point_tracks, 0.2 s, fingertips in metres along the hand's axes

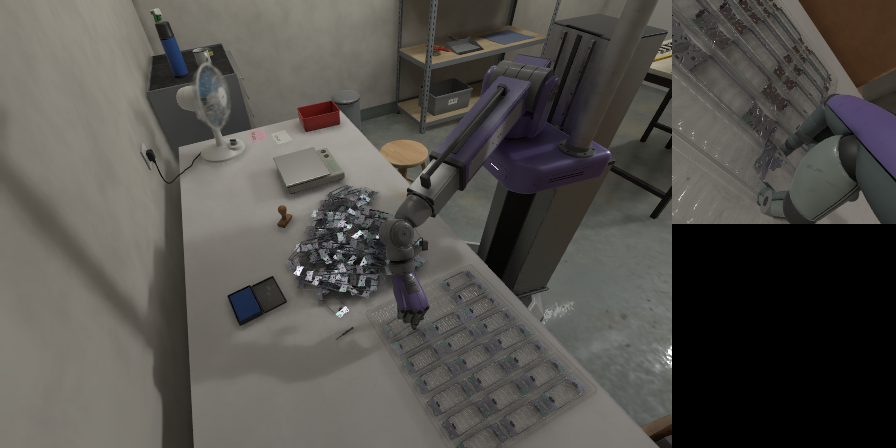R 189 241 879, -7 77 63, 40 60 -69, 17, tips 15 20 123, 15 72 123, 7 33 78, -8 31 70, -18 31 62. Base. Camera 819, -9 -73 -68
0: (419.0, 285.9, 0.803)
1: (404.4, 310.8, 0.892)
2: (412.4, 322.3, 0.866)
3 thumb: (0.015, 0.020, 0.123)
4 index: (0.015, 0.072, 0.123)
5 middle: (0.007, 0.033, 0.078)
6 ring: (-0.008, 0.031, 0.070)
7 little: (-0.018, 0.031, 0.062)
base: (0.000, 0.000, 0.000)

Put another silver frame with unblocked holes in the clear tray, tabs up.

0: (419.3, 285.2, 0.802)
1: (404.5, 310.1, 0.891)
2: (412.8, 322.0, 0.864)
3 thumb: (0.015, 0.019, 0.123)
4 index: (0.015, 0.073, 0.123)
6 ring: (-0.008, 0.029, 0.070)
7 little: (-0.017, 0.031, 0.062)
